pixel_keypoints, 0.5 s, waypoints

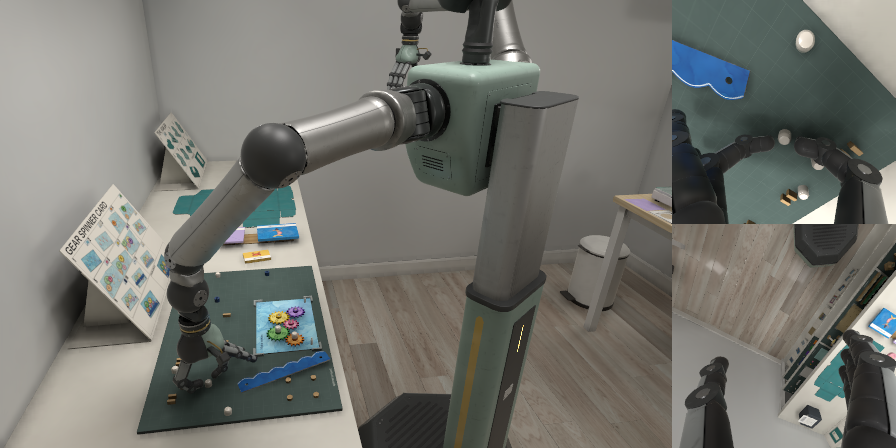R 260 -504 1685, -1 91 42, -72 28 -63, 126, tips 0 -75 145, 23 74 147, 0 74 147, -23 74 147. L -274 338 982, 3 89 46, -72 34 -60, 20, tips 0 20 129, 23 -103 129, 0 -17 131, -23 -100 132. Base. Camera 744, 1 -91 -42

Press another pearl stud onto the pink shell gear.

R572243500581292500557298500 L364671502369739508377732496t500494499i500500500m500509500r500497497 B500500500
